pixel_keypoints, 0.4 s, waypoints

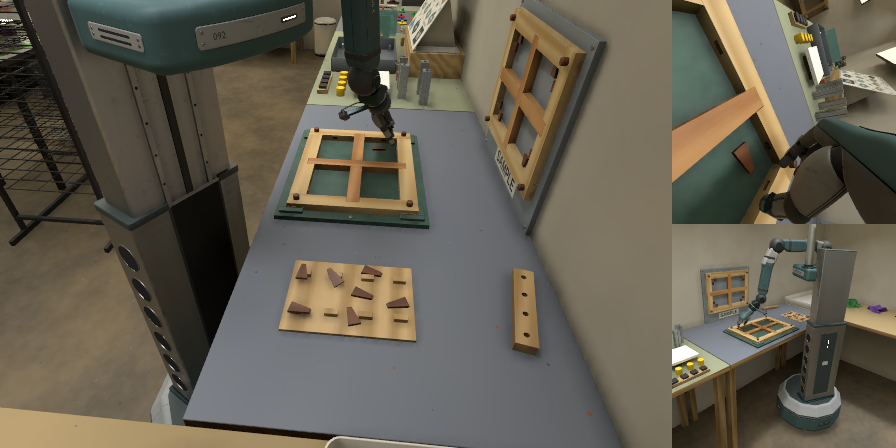R 156 -246 1152, 45 75 48, 10 -58 81, 24, tips 15 20 125, 15 75 125, 6 43 74. Base. Camera 1366, 1 -79 -62

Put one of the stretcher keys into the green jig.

R540301515550366481547367495t500497500i500502500m500500501 B500500500
